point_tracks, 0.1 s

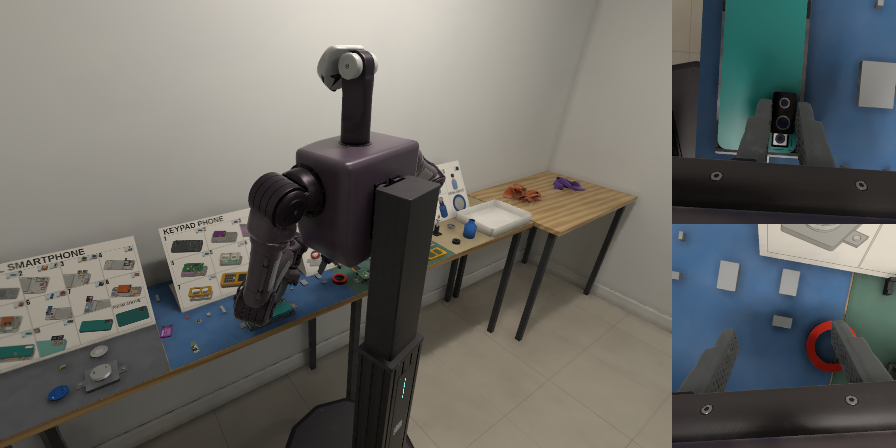R -29 163 1407, -33 69 65, 66 -33 68, 75. L -209 253 1288, -38 91 19, -55 -38 74, 19. Base. Camera 1667, 2 -89 -45
0: (337.8, 245.2, 1.329)
1: (318.8, 270.6, 1.375)
2: (335.6, 260.5, 1.439)
10: (287.5, 264.8, 1.265)
11: (273.1, 292.1, 1.302)
12: (277.9, 298.1, 1.273)
base: (0.000, 0.000, 0.000)

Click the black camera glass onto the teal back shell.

0: (337.6, 245.2, 1.329)
1: (318.7, 270.6, 1.375)
2: (335.5, 260.5, 1.440)
10: (287.8, 266.5, 1.268)
11: (273.7, 293.9, 1.305)
12: (278.2, 299.5, 1.278)
